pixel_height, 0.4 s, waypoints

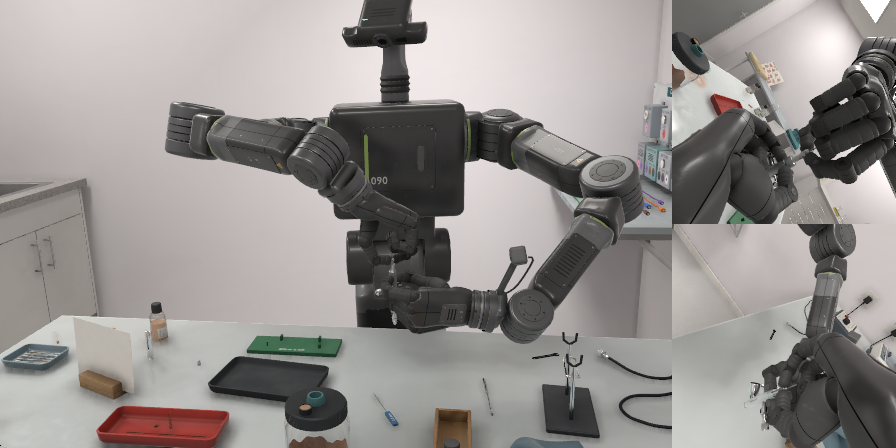R 80 305 930, 7 100 4, 96 -8 25, 0, tips 18 36 106, 21 54 108, 7 43 67, -10 41 59, -21 40 54. L 70 325 939, -70 -21 68, 70 -2 72, 0, tips 18 -36 106, 19 -55 108, 7 -45 62, -11 -43 55, -23 -42 51. Base. Camera 502, -1 24 97, 100 4 0

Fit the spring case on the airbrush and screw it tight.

R392266196501570501500t500505497i500492495m500501496r500500498l500502497 L387276177500500500500t502481489i505521482m500500499r500500500l501500499
